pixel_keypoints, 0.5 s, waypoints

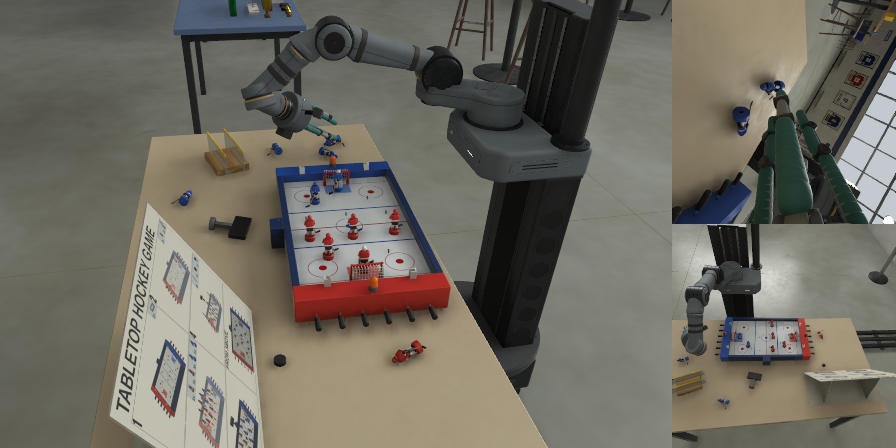R -20 -278 1644, 60 16 78, -38 -80 46, 40. Base. Camera 739, 1 -83 -55

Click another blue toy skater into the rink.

R468347521497376521490354520 B500500500
